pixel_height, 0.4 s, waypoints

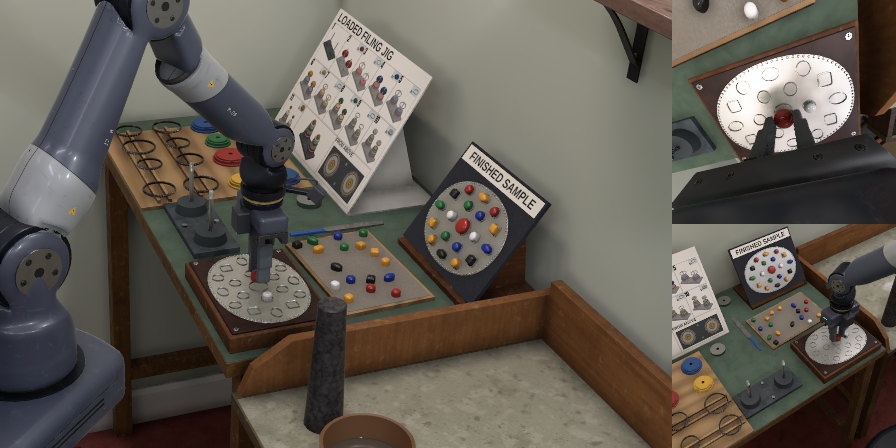R -61 904 1538, -1 100 0, 39 0 -92, 26. Camera 972, 3 47 88, 100 -7 0

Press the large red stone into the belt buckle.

R258270064500499500474
